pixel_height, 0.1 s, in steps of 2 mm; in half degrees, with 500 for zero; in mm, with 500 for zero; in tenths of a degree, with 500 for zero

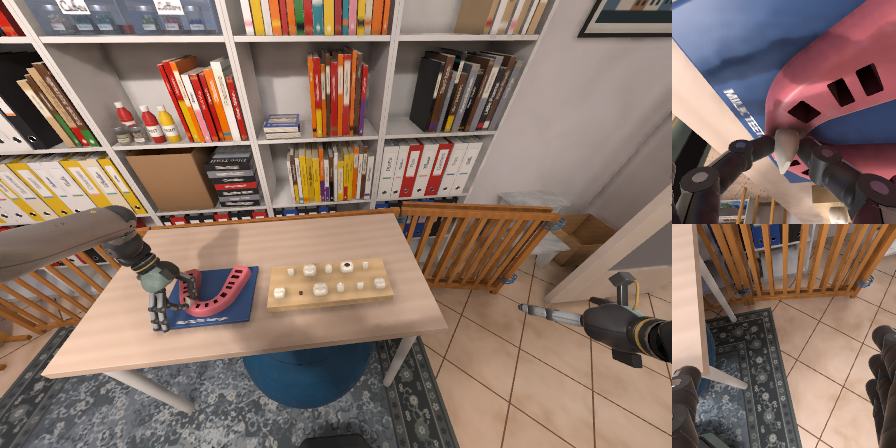R 506 479 255, 9 73 67, 100 -5 -8, 126, tips 0 -75 145, 23 74 147, 0 74 147, -23 74 147. L -453 635 370, 39 91 -15, 30 3 95, 14, tips 0 18 145, 23 -91 138, 0 -14 147, -23 -91 138. Base. Camera 1441, 0 66 75, 100 0 0

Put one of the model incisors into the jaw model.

R562309481500500500500 L187300402500500500486t500495499i500500500m500507497r500500500 B500500500
